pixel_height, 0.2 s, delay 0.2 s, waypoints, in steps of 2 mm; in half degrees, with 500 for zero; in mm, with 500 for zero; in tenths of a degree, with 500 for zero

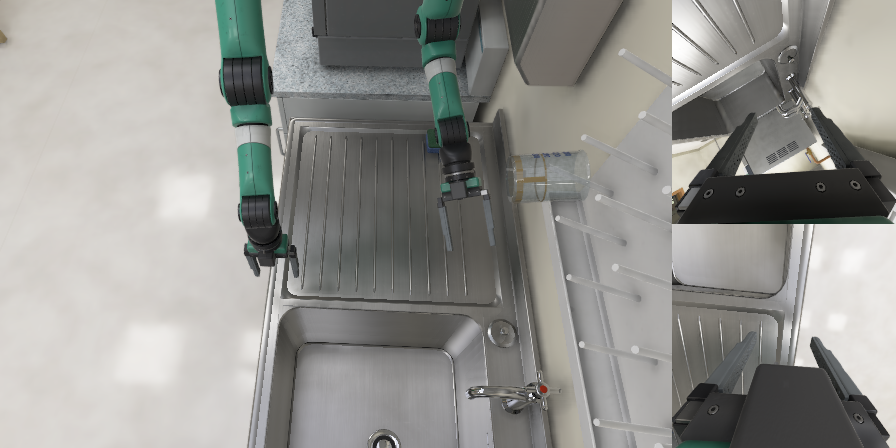R -160 1014 416, 2 100 -10, -100 2 5, 80. L 273 929 445, 16 48 -86, 90 -44 -8, 80. Base. Camera 2000, -2 88 47, 100 2 0

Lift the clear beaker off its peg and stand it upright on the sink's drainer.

R236274495499500501500 L489233567472507470500 B500500500
